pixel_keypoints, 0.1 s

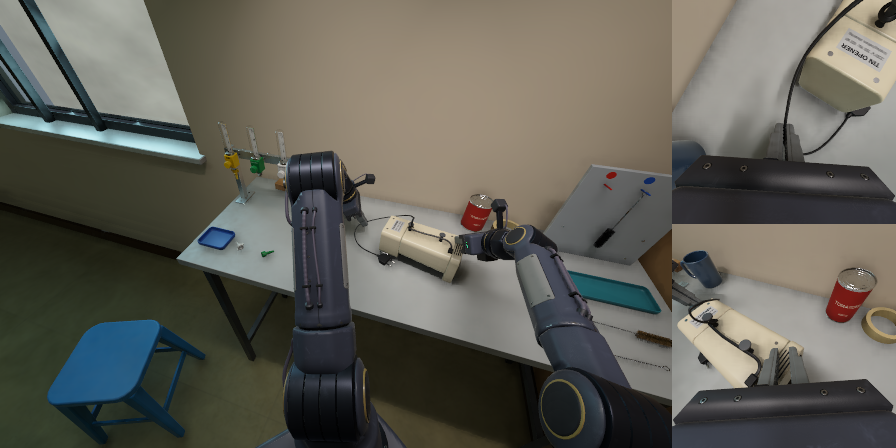R 352 43 763, -13 -1 99, 98 -12 13, 14. L 93 -8 916, 47 62 62, 0 70 -71, 3. Camera 1509, 0 -74 -67

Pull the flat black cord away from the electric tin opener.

R653530511618528509628525510 L500457471517501473516489480
